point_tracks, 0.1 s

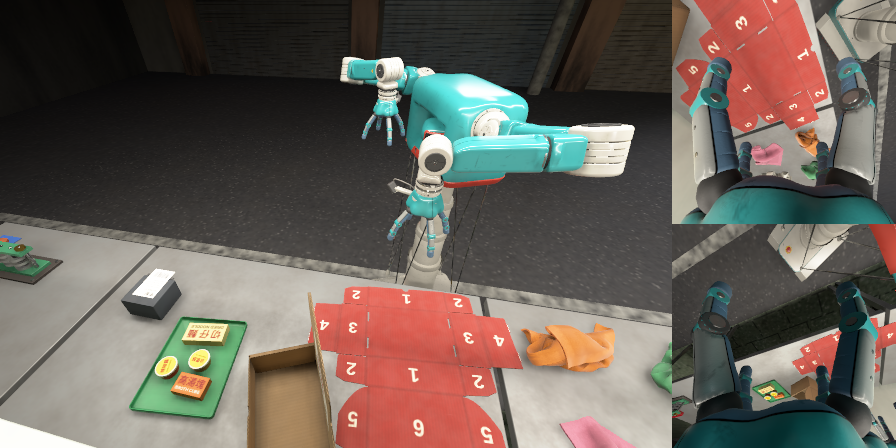R 173 -324 1085, 1 78 62, 16 61 -78, 126, tips 0 -73 123, 72 0 123, 0 72 123, -72 0 123. L 210 24 756, 1 78 62, -16 -61 78, 126, tips 0 73 123, 73 0 123, 0 -73 123, -73 0 123. Base. Camera 1619, -1 -78 -62
0: (385.7, 99.5, 1.010)
1: (377.2, 126.6, 1.141)
2: (388.5, 141.9, 1.028)
3: (0.000, -0.073, 0.123)
4: (0.072, 0.000, 0.123)
5: (0.000, 0.072, 0.123)
6: (-0.072, 0.000, 0.123)
10: (426.3, 192.1, 0.682)
11: (407.8, 215.2, 0.813)
12: (429.4, 252.2, 0.700)
13: (0.000, 0.073, 0.123)
14: (0.073, 0.000, 0.123)
15: (0.000, -0.073, 0.123)
16: (-0.073, 0.000, 0.123)
base: (0.000, 0.000, 0.000)

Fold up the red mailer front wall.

0: (385.5, 99.7, 1.010)
1: (377.1, 126.7, 1.141)
2: (388.4, 142.1, 1.028)
10: (426.0, 192.3, 0.682)
11: (407.7, 215.4, 0.813)
12: (429.2, 252.4, 0.700)
base: (0.012, -0.003, 0.110)
